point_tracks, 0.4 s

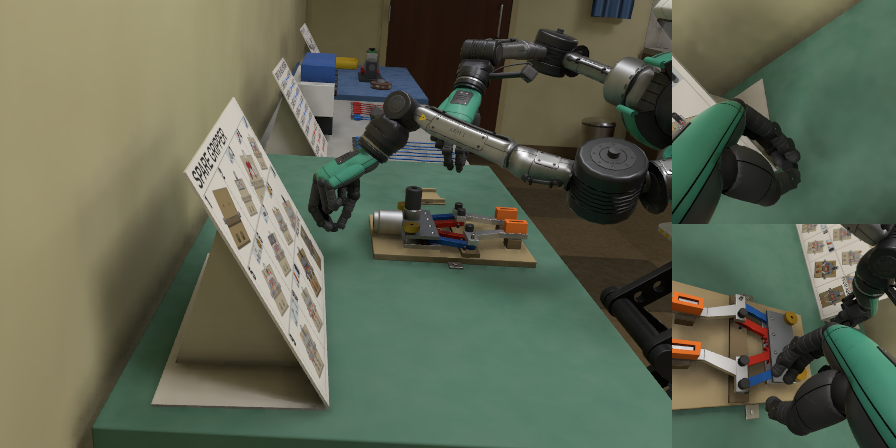R 233 -118 1278, -6 93 36, -50 28 -82, 20, tips 16 30 124, 24 64 125, 6 65 125, -10 40 66, -22 39 60. L -4 -4 1151, -5 94 35, 98 -1 18, 6, tips 15 -34 124, 24 -53 125, 6 -57 126, -10 -42 56, -22 -42 51. Base. Camera 446, 5 -94 -35
0: (465.1, 98.3, 1.236)
1: (460.8, 159.0, 1.295)
2: (453.5, 163.4, 1.262)
3: (0.016, 0.030, 0.124)
4: (0.024, 0.064, 0.125)
5: (0.006, 0.065, 0.125)
6: (-0.010, 0.040, 0.066)
7: (-0.022, 0.039, 0.060)
10: (336.3, 152.6, 1.109)
11: (340.1, 220.4, 1.153)
12: (325.4, 220.6, 1.149)
13: (0.015, -0.034, 0.124)
14: (0.024, -0.053, 0.125)
15: (0.006, -0.057, 0.126)
16: (-0.010, -0.042, 0.056)
17: (-0.022, -0.042, 0.051)
base: (0.000, 0.000, 0.000)

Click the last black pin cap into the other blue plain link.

0: (465.3, 98.3, 1.235)
1: (461.0, 159.0, 1.295)
2: (453.6, 163.3, 1.262)
3: (0.016, 0.029, 0.124)
7: (-0.021, 0.039, 0.060)
10: (376.8, 135.8, 1.096)
11: (377.4, 205.0, 1.140)
12: (365.9, 205.1, 1.137)
13: (0.015, -0.043, 0.121)
14: (0.023, -0.050, 0.124)
15: (0.006, -0.051, 0.123)
16: (-0.011, -0.042, 0.056)
